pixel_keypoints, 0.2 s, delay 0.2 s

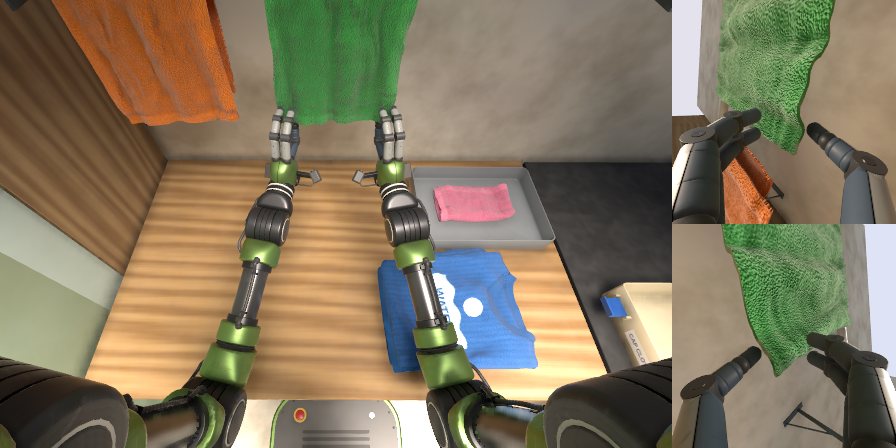R 100 -223 677, -15 -96 -22, 14 20 -97, 50, tips 0 -34 146, 12 33 147, -12 33 147. L -97 -224 684, 14 -97 -22, 15 -20 97, 50, tips 0 34 146, 12 -33 147, -12 -33 146. Base. Head 0 57. Camera 860, 0 -54 -84

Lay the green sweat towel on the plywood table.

R553424500543342493550337507t500505500i500495500m500495500 L448425500457342493450337508t500494500i500505500m500504500 B500500500
